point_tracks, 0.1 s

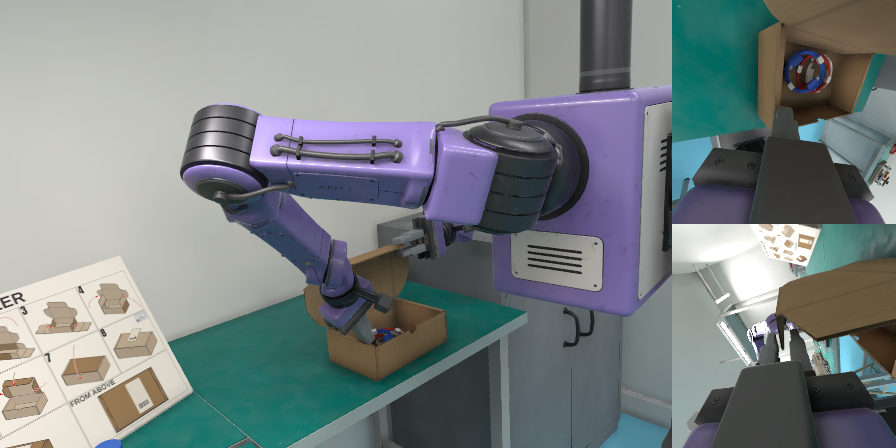R 142 50 1132, -74 21 -64, 17 98 13, 19. L 56 210 987, 35 71 62, 65 -65 39, 0. Base. Camera 504, -9 -97 -21
0: (434.6, 233.4, 1.208)
1: (399.1, 237.0, 1.129)
2: (401.9, 254.6, 1.134)
10: (343.2, 294.5, 0.913)
11: (367.8, 330.1, 0.991)
12: (361.2, 337.8, 0.983)
base: (0.000, 0.000, 0.000)

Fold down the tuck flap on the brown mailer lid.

0: (438.0, 230.5, 1.218)
1: (402.0, 230.9, 1.139)
2: (406.9, 254.9, 1.144)
10: (342.2, 292.1, 0.910)
11: (367.0, 328.2, 0.988)
12: (360.4, 336.0, 0.980)
